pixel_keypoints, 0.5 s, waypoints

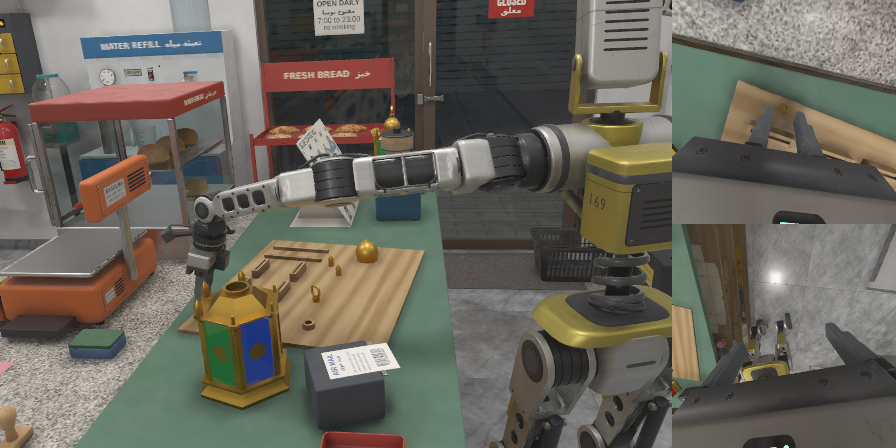R 660 -345 1398, 5 94 34, 98 -11 16, 110. L -291 155 1231, -18 91 37, 14 -35 93, 30. Base. Camera 603, -5 -94 -34

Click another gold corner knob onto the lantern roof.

R769215500 L371545507370609507362625507 B500500500
